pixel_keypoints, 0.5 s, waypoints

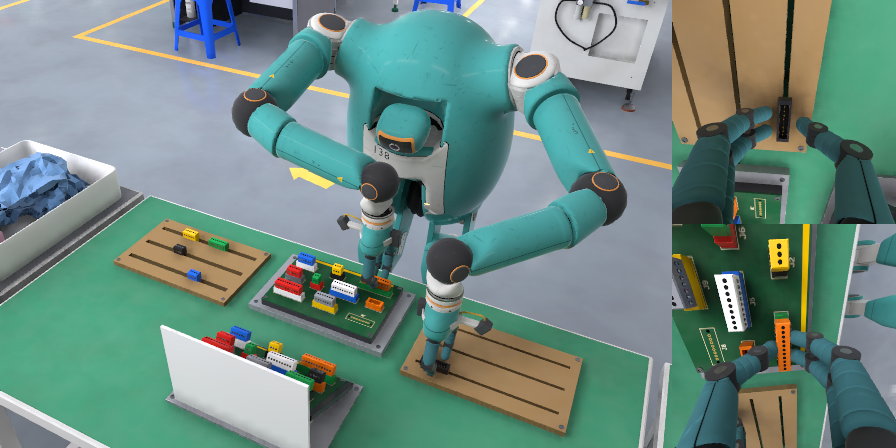R 80 107 1250, 2 77 64, 44 -58 69, 9, tips 0 -14 145, 12 13 146, -12 13 147. L 178 242 1118, 1 79 61, -45 55 -70, 26, tips 0 22 145, 12 -21 146, -12 -21 147. Base. Camera 880, 2 -81 -58

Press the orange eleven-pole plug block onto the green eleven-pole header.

R540511501537584504541574498t500516493i500488495m500486494 L604632502593714503601690500t500500500i500500500m500500500
